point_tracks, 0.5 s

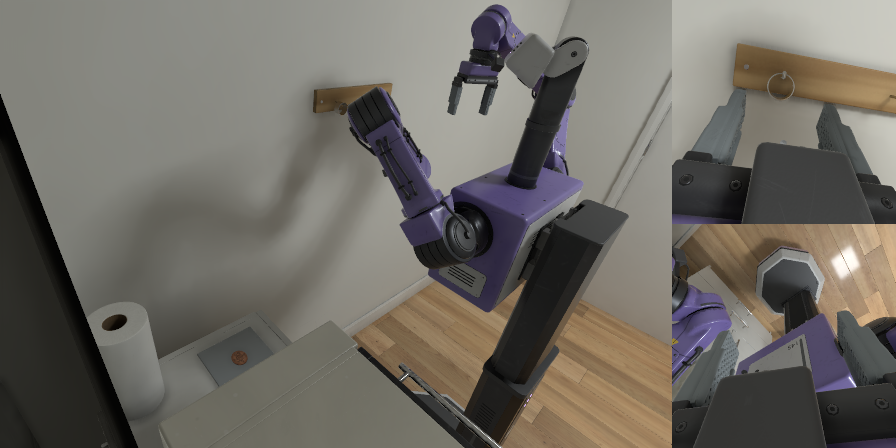R 370 -320 1041, -9 85 52, 95 -8 30, 94. L 99 -303 1130, -59 -72 37, 74 -29 61, 68. Camera 787, 9 -85 -52
0: (479.8, 62.7, 0.979)
1: (449.7, 108.5, 1.024)
2: (484.1, 109.0, 1.058)
10: (393.2, 148.7, 1.086)
11: (377.2, 121.6, 1.157)
12: (357.4, 125.3, 1.104)

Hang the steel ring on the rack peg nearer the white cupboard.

done
